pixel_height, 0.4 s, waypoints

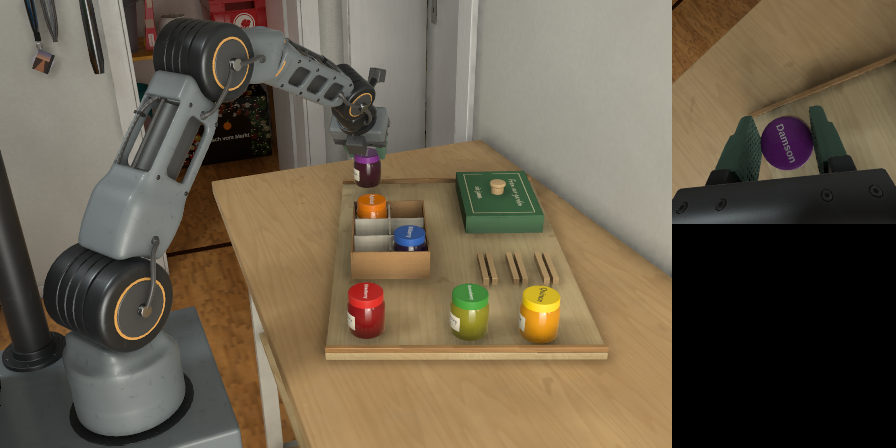R 38 506 1285, 18 76 62, 96 0 -28, 47. Camera 613, -2 46 89, 100 4 0

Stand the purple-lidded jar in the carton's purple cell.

R367129162503499497490
